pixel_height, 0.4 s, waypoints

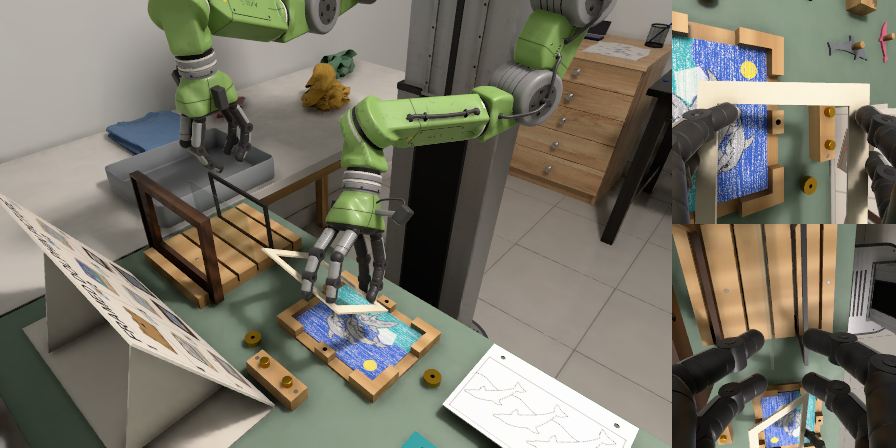R -194 381 740, 9 99 7, 71 -11 70, 26, tips 18 -21 147, 18 21 147, -18 21 147, -18 -21 146. L 18 500 532, -14 79 -60, -61 -54 -58, 84, tips 19 59 149, 18 -41 148, -18 -71 146, -18 70 147. Base. Camera 610, 0 58 82, 100 0 0

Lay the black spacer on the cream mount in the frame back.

R219152202494497508499t500500500i500500500m500500500r500500500 L371316067531497469496t500496501i500500500m500523505r500481504 B500500500
